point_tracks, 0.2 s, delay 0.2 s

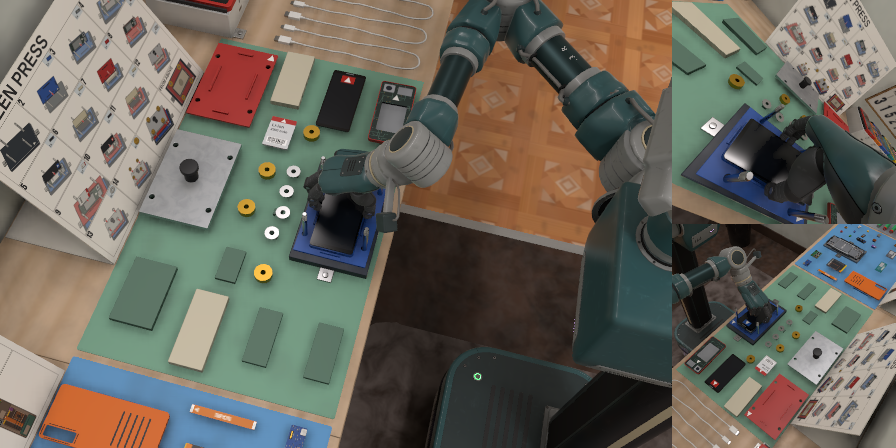R 10 -29 1179, 0 41 91, -96 -25 11, 67, tips 15 4 124, 24 86 125, 7 86 125, -10 42 56, -22 42 51. Base. Camera 1051, 2 -49 -87
0: (341.6, 170.4, 1.070)
1: (366.6, 211.8, 1.175)
2: (315.5, 198.8, 1.184)
3: (0.015, 0.004, 0.124)
4: (0.024, 0.086, 0.125)
5: (0.007, 0.086, 0.125)
6: (-0.010, 0.042, 0.056)
7: (-0.022, 0.042, 0.051)
base: (0.000, 0.000, 0.000)

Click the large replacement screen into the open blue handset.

0: (341.7, 170.4, 1.070)
1: (368.2, 212.1, 1.174)
2: (313.9, 198.4, 1.184)
3: (0.015, 0.001, 0.124)
4: (0.024, 0.089, 0.125)
5: (0.007, 0.090, 0.125)
6: (-0.011, 0.042, 0.056)
